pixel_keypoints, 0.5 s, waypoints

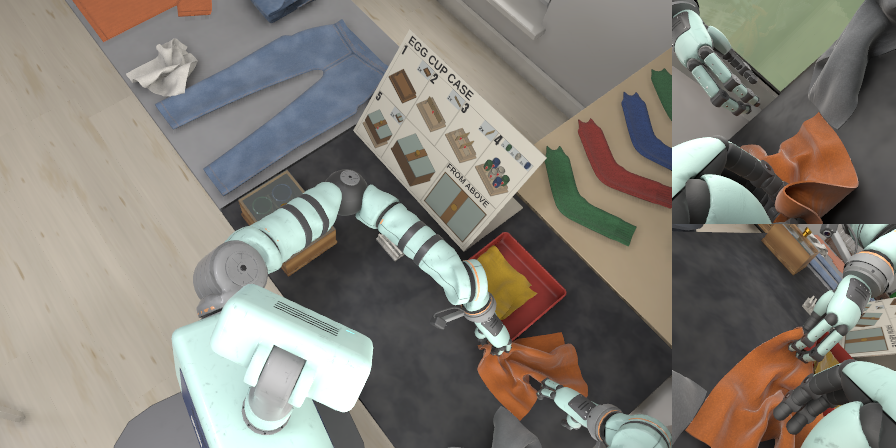R 416 352 1094, -1 41 91, -55 -76 33, 48, tips 12 9 104, 18 70 105, 3 69 105. L 308 247 1174, 3 45 89, -78 -54 30, 1, tips 13 -36 102, 18 -49 104, 3 -51 104. Base. Camera 1228, 0 -43 -90

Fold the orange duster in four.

R718750522707784520687741519t500501500i499500500m500500500 L662653500645675499652682501t502490496i500508497m500503499 B500500500
